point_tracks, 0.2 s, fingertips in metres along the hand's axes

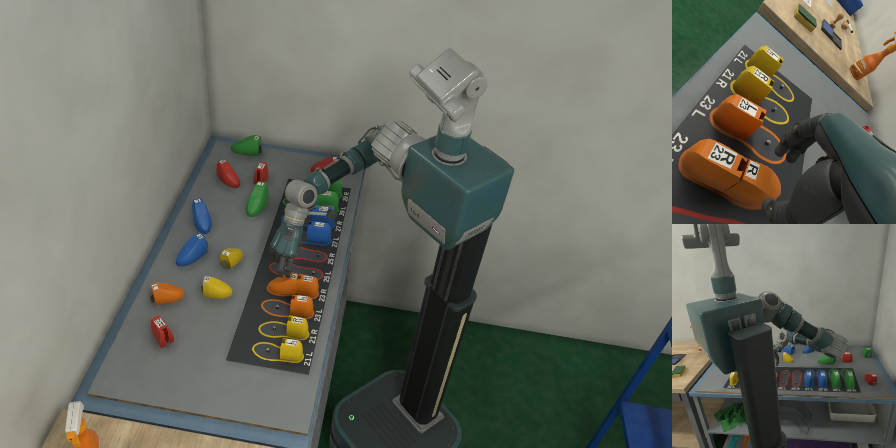R -139 124 1918, -13 71 69, -27 64 -72, 46, tips 14 16 124, 24 76 125, 6 78 126, -10 42 59, -21 40 53. Base. Camera 1519, 7 -73 -68
0: (291.2, 236.6, 1.835)
1: (291.2, 257.6, 1.942)
2: (283.9, 273.0, 1.894)
3 thumb: (0.014, 0.016, 0.124)
4 index: (0.024, 0.076, 0.125)
5 middle: (0.006, 0.078, 0.126)
6 ring: (-0.010, 0.042, 0.059)
7 little: (-0.021, 0.040, 0.053)
base: (0.000, 0.000, 0.000)

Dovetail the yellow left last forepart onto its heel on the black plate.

0: (284.7, 232.6, 1.834)
1: (287.6, 253.5, 1.942)
2: (275.7, 269.4, 1.892)
3 thumb: (0.015, 0.012, 0.124)
4 index: (0.023, 0.081, 0.125)
5 middle: (0.006, 0.082, 0.126)
6 ring: (-0.010, 0.041, 0.063)
7 little: (-0.021, 0.039, 0.057)
